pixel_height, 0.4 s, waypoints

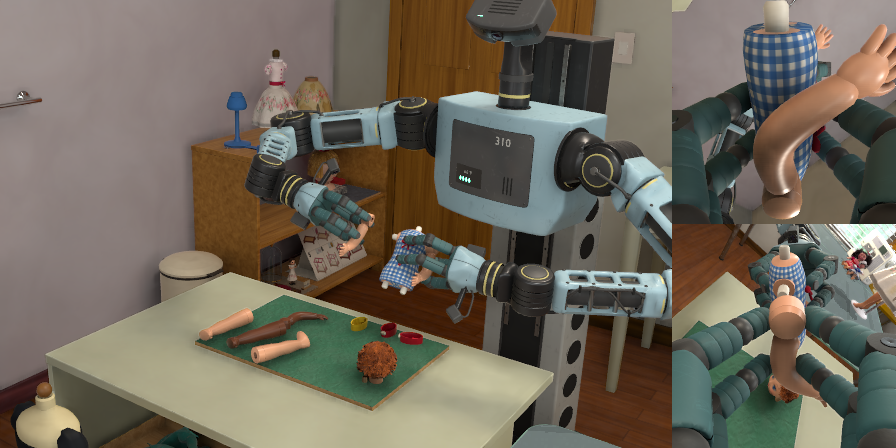R 55 503 1449, 82 29 -50, -24 -61 -75, 15, tips 18 -14 130, 19 18 131, -19 15 131, -19 -15 131. L 142 534 1388, -87 -6 49, -31 -71 -64, 29, tips 18 23 130, 19 -22 131, -19 -21 131, -19 26 130. Base. Camera 733, 1 32 95, 100 -2 0

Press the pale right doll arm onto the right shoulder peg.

R377242210492504490485t500526485i500458470m500460472r500540472 L410256200500500500485t499475491i503543472m504541475r504459477 B500500500
